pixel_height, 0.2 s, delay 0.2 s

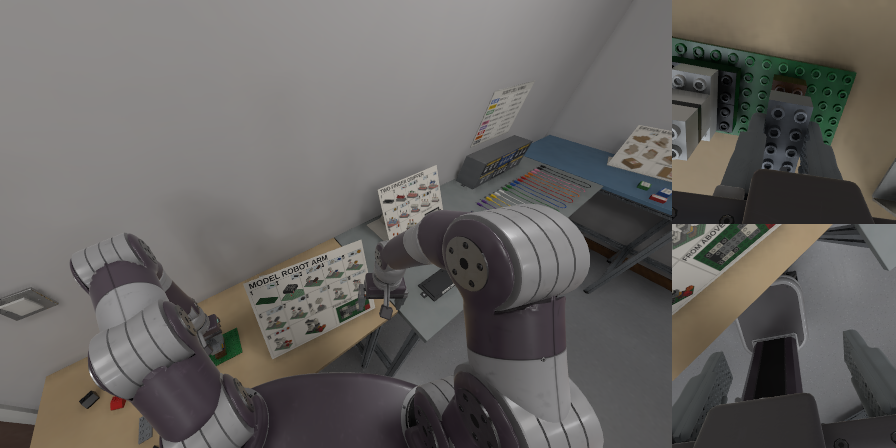R 124 607 303, 0 100 0, 100 0 1, 94. L -408 804 267, -1 100 1, 88 0 48, 31. Base. Camera 875, 0 69 72, 100 0 0

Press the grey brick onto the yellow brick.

R378303268500500500500 L213341070500500500519 B500500500
